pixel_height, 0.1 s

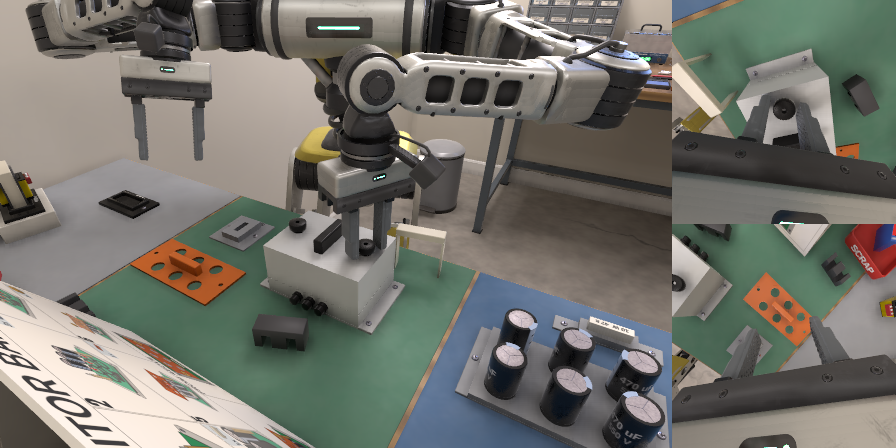R -238 215 532, -4 93 -37, -91 -19 -36, 60. L 33 308 430, 0 100 0, -87 0 -49, 33. Base. Camera 408, -1 54 84, 100 2 0

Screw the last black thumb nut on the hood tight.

L365242100500444500500 B500500500
